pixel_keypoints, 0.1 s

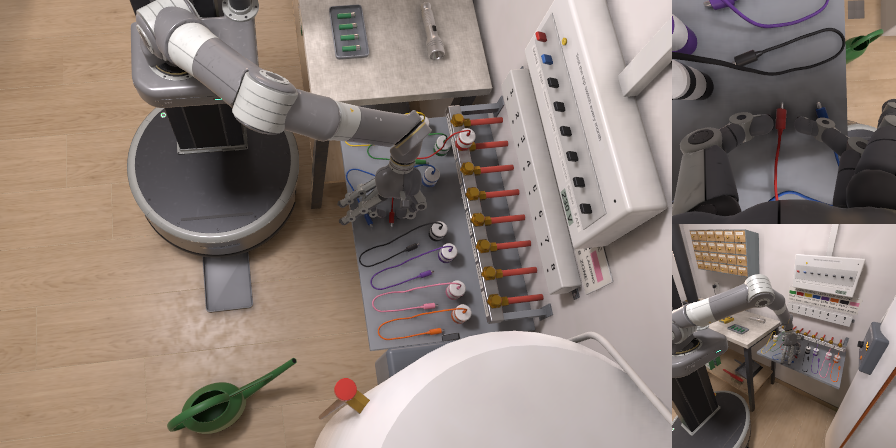R 141 -20 1680, -8 67 73, -100 -2 -9, 25, tips 0 -26 158, 30 124 158, 0 23 160, -30 125 157. Base. Camera 1597, 6 -31 -95

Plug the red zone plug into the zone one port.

R558430508564486501544487500t500500500i500500500m500500500r500500500 B500500500
